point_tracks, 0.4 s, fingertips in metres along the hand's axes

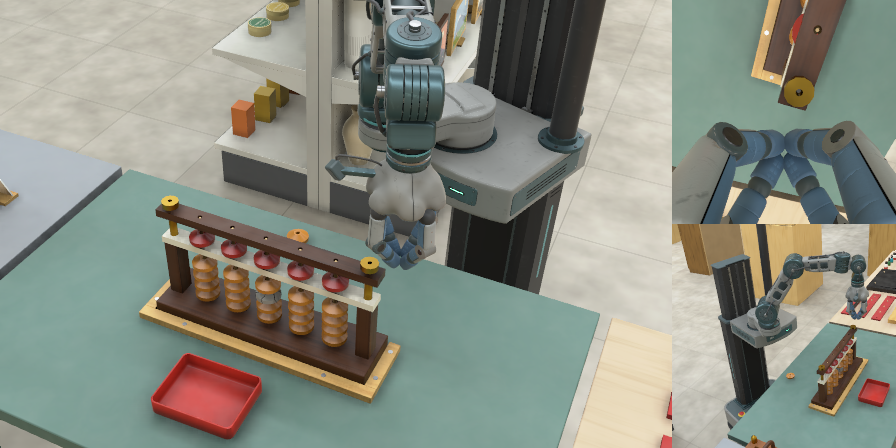R 92 42 1214, -2 78 62, 80 -36 48, 5, tips 0 -12 158, 13 0 158, 0 12 158, -13 0 158. Base. Camera 1044, 1 -78 -62
0: (405.2, 184.2, 1.139)
1: (392.8, 255.6, 1.208)
2: (406.1, 249.0, 1.220)
3 thumb: (0.000, -0.012, 0.158)
4 index: (0.013, 0.000, 0.158)
5 middle: (0.000, 0.012, 0.158)
6 ring: (-0.013, 0.000, 0.158)
base: (0.000, 0.000, 0.000)

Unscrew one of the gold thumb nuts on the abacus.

0: (404.0, 183.9, 1.140)
1: (380.4, 257.3, 1.205)
2: (415.9, 246.6, 1.225)
3 thumb: (0.000, -0.030, 0.157)
4 index: (0.029, 0.000, 0.158)
5 middle: (0.000, 0.029, 0.158)
6 ring: (-0.029, 0.000, 0.157)
